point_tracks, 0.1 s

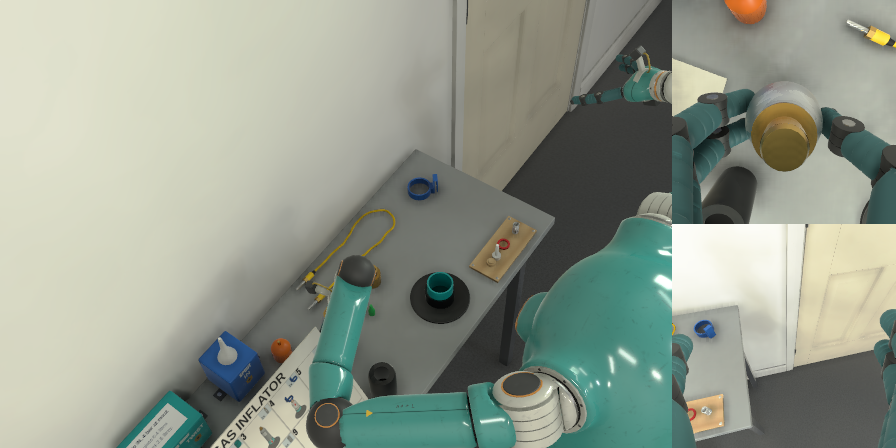R 563 -303 1712, -49 -21 84, 75 -59 29, 126, tips 0 -75 146, 12 74 147, -12 74 147. L -6 211 1737, -19 50 85, 35 -77 53, 40, tips 0 30 145, 12 -27 147, -12 -28 147. Base. Camera 1637, -11 -60 -80
0: (646.7, 83.9, 1.610)
1: (577.5, 99.1, 1.690)
2: (622.5, 62.0, 1.733)
3: (0.000, -0.075, 0.146)
4: (0.012, 0.074, 0.147)
5: (-0.012, 0.074, 0.147)
10: (343.4, 297.7, 1.635)
11: (337.1, 309.5, 1.753)
12: (327.3, 333.0, 1.721)
13: (0.000, 0.030, 0.145)
14: (0.012, -0.027, 0.147)
15: (-0.012, -0.028, 0.147)
base: (0.000, 0.000, 0.000)

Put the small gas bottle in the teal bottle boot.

0: (646.8, 84.0, 1.610)
1: (577.5, 99.1, 1.690)
2: (622.6, 62.0, 1.733)
10: (343.3, 297.2, 1.634)
11: (335.8, 312.1, 1.747)
12: (328.5, 329.4, 1.723)
13: (0.000, 0.011, 0.141)
14: (0.012, -0.014, 0.144)
15: (-0.012, -0.015, 0.144)
